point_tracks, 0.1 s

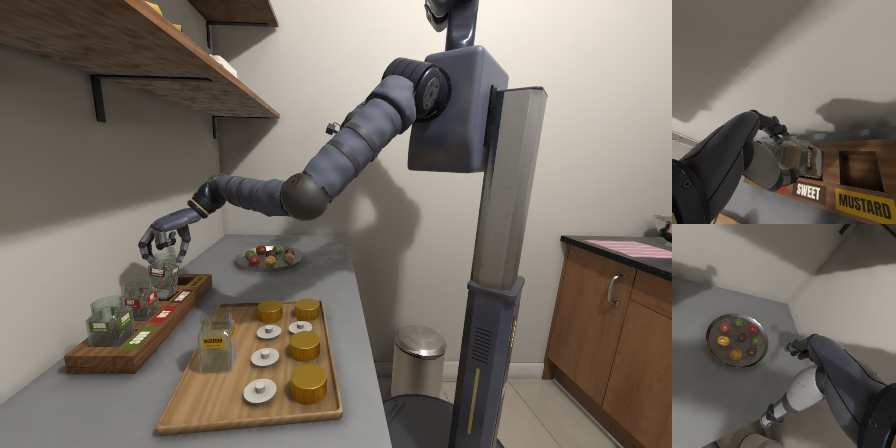R -33 -142 1041, -2 98 22, -78 -16 61, 96, tips 15 -12 123, 21 106 124, 4 106 125, -13 107 122, -28 104 102. L -428 83 753, -18 98 8, 82 10 56, 45, tips 14 -16 124, 25 -75 126, 6 -76 125, -10 -42 56, -22 -41 51. Base. Camera 395, 2 -98 -22
0: (326.1, 146.1, 1.015)
1: (338.6, 183.1, 1.006)
2: (313.2, 180.7, 1.077)
3: (0.015, -0.012, 0.123)
4: (0.021, 0.106, 0.124)
5: (0.004, 0.106, 0.125)
6: (-0.013, 0.107, 0.122)
7: (-0.028, 0.104, 0.102)
10: (170.4, 209.1, 0.743)
11: (178.7, 256.8, 0.771)
12: (148.9, 255.8, 0.735)
13: (0.014, -0.016, 0.124)
14: (0.025, -0.075, 0.126)
15: (0.006, -0.076, 0.125)
16: (-0.010, -0.042, 0.056)
17: (-0.022, -0.041, 0.051)
base: (0.000, 0.000, 0.000)

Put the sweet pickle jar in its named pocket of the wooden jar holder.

0: (326.1, 146.1, 1.015)
1: (338.7, 183.1, 1.006)
2: (313.2, 180.7, 1.077)
10: (172.8, 209.4, 0.747)
11: (177.7, 256.7, 0.771)
12: (154.9, 255.9, 0.743)
13: (0.018, -0.048, 0.115)
14: (0.023, -0.059, 0.122)
15: (0.006, -0.060, 0.121)
17: (-0.021, -0.041, 0.051)
